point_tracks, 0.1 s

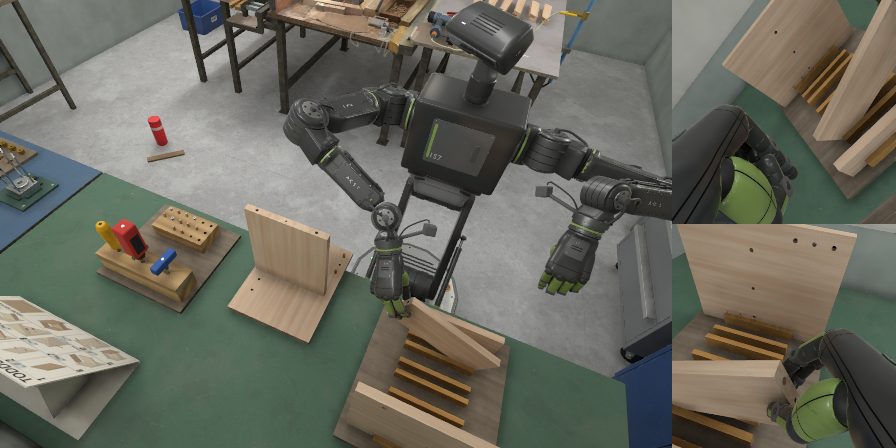R 166 197 886, 42 73 54, -41 68 -61, 11, tips 15 36 124, 23 62 125, 6 62 125, -10 43 55, -22 42 51. L 457 133 822, 1 68 74, 56 -61 56, 0, tips 21 -44 80, 17 -48 125, 6 -43 74, -10 -40 66, -22 -39 59. Base. Camera 1778, 6 -64 -77
0: (387.7, 272.7, 0.821)
1: (406.9, 300.8, 0.895)
2: (403.0, 311.5, 0.876)
3: (0.015, 0.036, 0.124)
4: (0.023, 0.062, 0.125)
5: (0.006, 0.062, 0.125)
6: (-0.010, 0.043, 0.055)
7: (-0.022, 0.042, 0.051)
10: (567.1, 249.4, 0.734)
11: (543.8, 280.4, 0.828)
12: (541.5, 286.8, 0.817)
13: (0.021, -0.044, 0.080)
14: (0.017, -0.048, 0.125)
15: (0.006, -0.043, 0.074)
16: (-0.010, -0.040, 0.066)
17: (-0.022, -0.039, 0.059)
base: (0.000, 0.000, 0.000)

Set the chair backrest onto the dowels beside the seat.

0: (398.8, 266.4, 0.785)
1: (408.8, 296.8, 0.867)
2: (406.3, 303.8, 0.855)
3: (0.022, 0.082, 0.093)
4: (0.019, 0.035, 0.112)
5: (0.005, 0.036, 0.110)
6: (-0.010, 0.044, 0.055)
7: (-0.021, 0.042, 0.051)
10: (567.1, 249.3, 0.734)
11: (543.8, 280.3, 0.828)
12: (541.5, 286.7, 0.817)
15: (0.006, -0.044, 0.074)
16: (-0.010, -0.040, 0.067)
